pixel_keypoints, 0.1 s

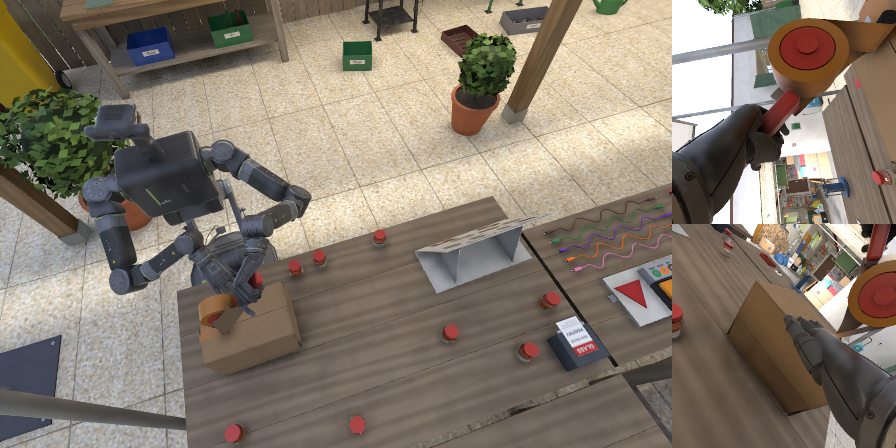R -356 222 1224, 23 67 71, 67 43 -61, 32, tips 55 104 74, 27 146 93, 4 157 96, -18 148 94, -40 123 85. L -205 222 946, 52 85 -4, 75 -44 49, 0, tips 21 -72 89, 21 -74 126, 5 -30 81, -7 -29 71, -16 -26 78. Base. Camera 1281, -5 -54 -84

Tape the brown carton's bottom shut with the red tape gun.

R383566504396590502401599511t499500501i499493508m499493508r500495505l500499500 L416560510441613511435619511t500488485i500512499m500504495r499499499l501500499 B500500500
